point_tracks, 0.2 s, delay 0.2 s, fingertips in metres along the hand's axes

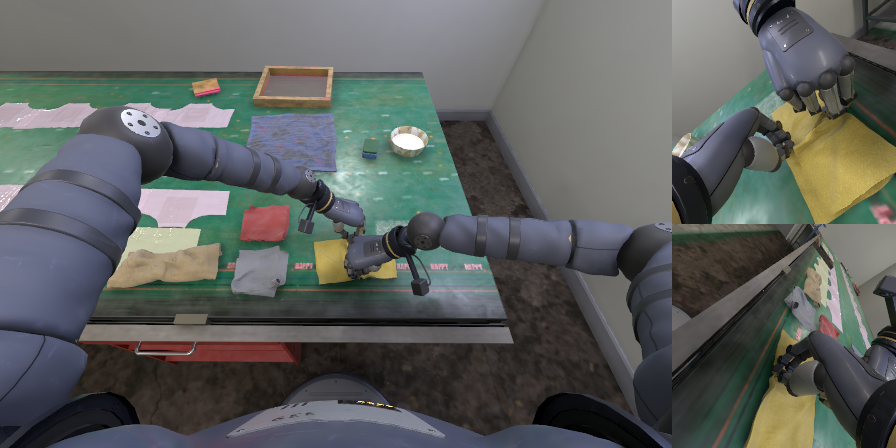R 58 120 678, -5 49 87, -100 -2 -4, 0, tips 16 47 121, 23 53 125, 5 47 123, -11 43 56, -22 42 50. L 36 39 735, 6 61 79, -100 2 6, 0, tips 15 -47 121, 24 -52 124, 6 -51 124, -10 -43 56, -22 -42 51. Base. Head 0 55. Camera 1500, 0 -57 -82
0: (365.4, 252.3, 0.573)
1: (362.4, 271.5, 0.678)
2: (354.4, 271.4, 0.677)
3 thumb: (0.016, 0.047, 0.121)
4 index: (0.023, 0.053, 0.125)
5 middle: (0.005, 0.047, 0.123)
6 ring: (-0.011, 0.043, 0.056)
7 little: (-0.022, 0.042, 0.050)
10: (347.5, 208.4, 0.640)
11: (344.8, 237.6, 0.736)
12: (352.2, 237.4, 0.734)
13 thumb: (0.015, -0.047, 0.121)
14 index: (0.024, -0.052, 0.124)
15 middle: (0.006, -0.051, 0.124)
16 ring: (-0.010, -0.043, 0.056)
17 little: (-0.022, -0.042, 0.051)
base: (0.000, 0.000, 0.000)
head: (0.001, 0.960)

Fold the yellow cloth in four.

0: (364.9, 250.3, 0.566)
1: (362.0, 270.1, 0.671)
2: (353.9, 270.0, 0.670)
3 thumb: (0.017, 0.058, 0.116)
4 index: (0.021, 0.045, 0.121)
5 middle: (0.005, 0.043, 0.120)
6 ring: (-0.011, 0.043, 0.055)
10: (348.1, 205.9, 0.634)
11: (345.2, 235.6, 0.729)
12: (352.7, 235.5, 0.728)
13 thumb: (0.018, -0.058, 0.116)
14 index: (0.022, -0.044, 0.121)
15 middle: (0.005, -0.044, 0.120)
17 little: (-0.021, -0.042, 0.051)
